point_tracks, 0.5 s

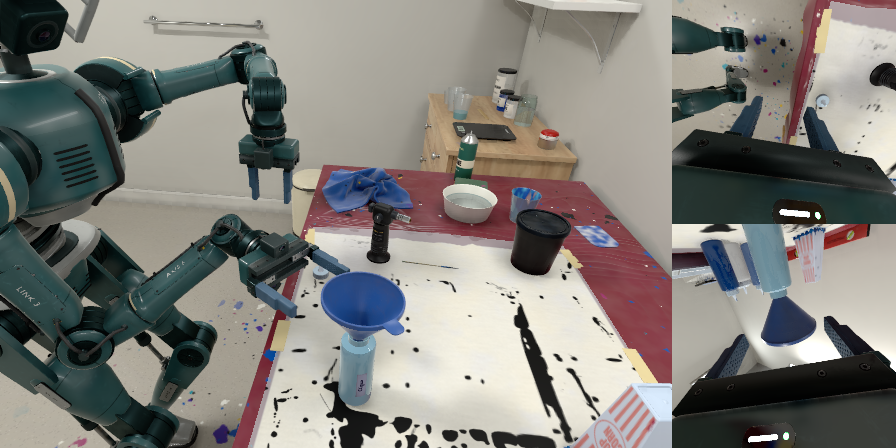R -28 98 641, 74 37 -56, 67 -37 65, 105. L -135 -61 892, -4 86 51, 98 13 -14, 58. Camera 580, 3 -85 -52
0: (264.3, 255.0, 0.707)
1: (285.3, 308.7, 0.600)
2: (343.5, 269.6, 0.681)
10: (267.9, 139.2, 0.830)
11: (288.5, 196.2, 0.887)
12: (252.7, 191.8, 0.898)

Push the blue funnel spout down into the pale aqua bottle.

0: (252.8, 247.1, 0.724)
1: (270.8, 297.8, 0.617)
2: (329.5, 261.1, 0.698)
10: (268.0, 139.2, 0.831)
11: (288.5, 196.2, 0.887)
12: (252.8, 191.8, 0.898)
